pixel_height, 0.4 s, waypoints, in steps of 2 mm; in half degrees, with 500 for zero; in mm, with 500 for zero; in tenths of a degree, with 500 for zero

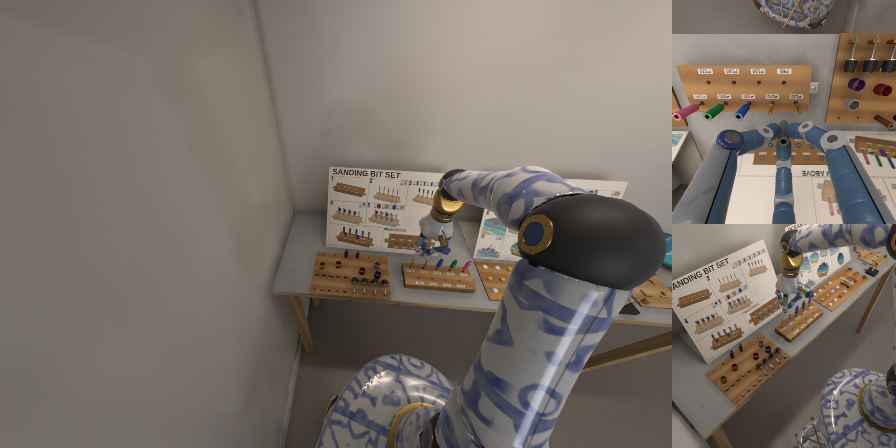R 281 568 432, -1 100 1, -82 -1 57, 8, tips 0 -12 146, 10 6 146, -11 6 146. Base. Camera 1542, 0 72 69, 100 0 0

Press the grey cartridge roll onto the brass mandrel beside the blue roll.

R430252483499500500492t500504498i492497496m507496497 B500500500
